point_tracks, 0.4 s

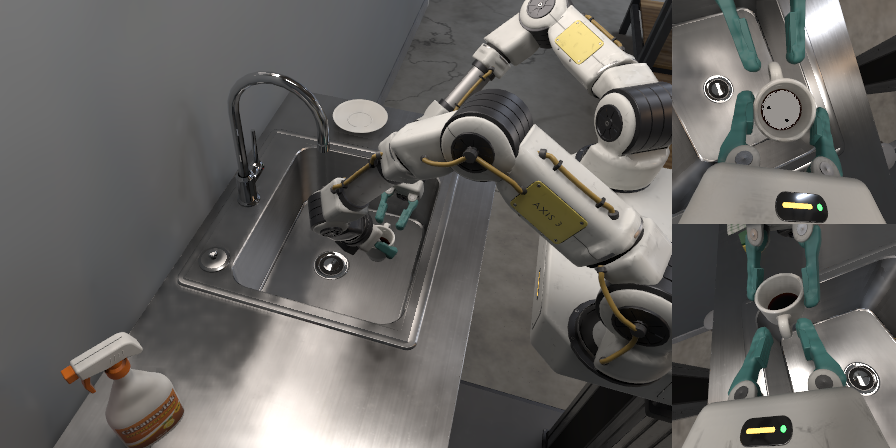R 110 -9 1067, -39 89 -22, -90 -32 29, 27. L 79 31 1030, 47 26 84, 62 58 -52, 62. Camera 903, 0 -67 -75
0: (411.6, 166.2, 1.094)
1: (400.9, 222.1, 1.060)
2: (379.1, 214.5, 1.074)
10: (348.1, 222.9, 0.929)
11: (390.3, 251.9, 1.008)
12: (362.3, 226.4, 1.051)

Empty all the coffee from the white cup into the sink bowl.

0: (409.4, 171.8, 1.091)
1: (398.5, 228.0, 1.057)
2: (376.6, 220.3, 1.071)
10: (348.2, 222.7, 0.928)
11: (388.7, 250.2, 1.010)
12: (364.0, 227.7, 1.048)
